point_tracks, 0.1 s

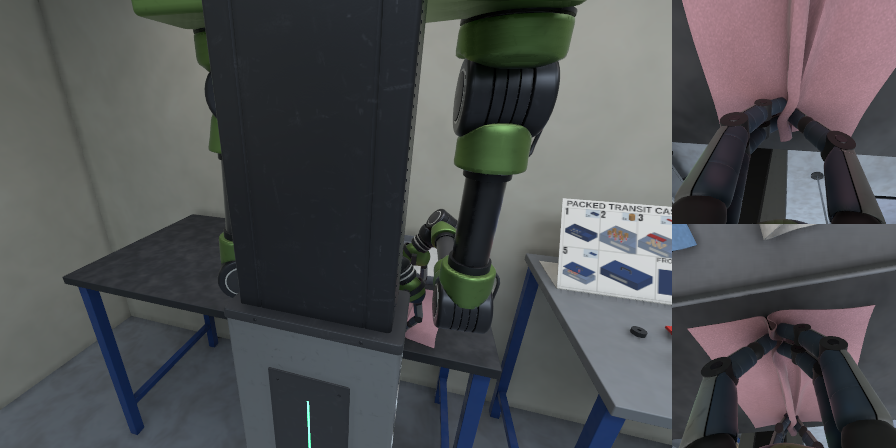R 247 205 1010, 0 94 34, 94 12 -32, 0, tips 0 -16 144, 12 1 145, -12 -3 145. L 175 272 839, -6 92 40, 94 18 -29, 0, tips 0 11 147, 12 -5 148, -12 -6 148. Base. Camera 577, 1 -93 -38
0: (414.4, 252.6, 0.969)
1: (408.0, 285.6, 1.013)
2: (414.2, 286.7, 1.007)
3: (0.000, -0.016, 0.144)
4: (0.012, 0.001, 0.145)
5: (-0.012, -0.003, 0.145)
10: (406.5, 286.5, 0.791)
11: (403.7, 324.8, 0.836)
12: (396.3, 322.7, 0.842)
13: (0.000, 0.011, 0.147)
14: (0.012, -0.005, 0.148)
15: (-0.012, -0.006, 0.148)
base: (0.000, 0.000, 0.000)

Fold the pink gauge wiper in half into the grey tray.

3: (0.000, -0.014, 0.143)
4: (0.012, 0.000, 0.144)
5: (-0.012, -0.005, 0.144)
10: (406.4, 287.2, 0.792)
11: (403.4, 325.4, 0.837)
12: (396.0, 323.3, 0.843)
13: (0.000, 0.000, 0.143)
14: (0.012, 0.002, 0.144)
15: (-0.012, 0.002, 0.144)
